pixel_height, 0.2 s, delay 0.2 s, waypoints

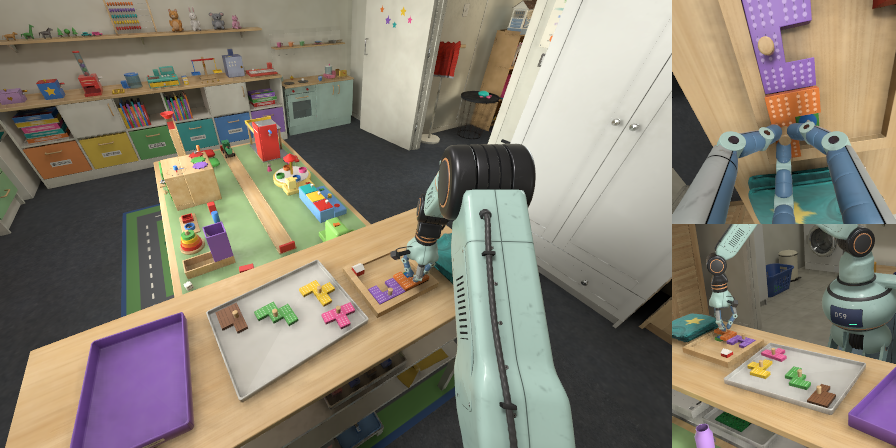R 247 688 599, 0 100 0, 20 0 98, 9, tips 0 -11 146, 12 6 146, -12 6 146. Base. Camera 750, 0 63 78, 100 0 0

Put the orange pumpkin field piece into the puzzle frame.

R414277050500499499491t500507497i488495494m511494494 B499500500
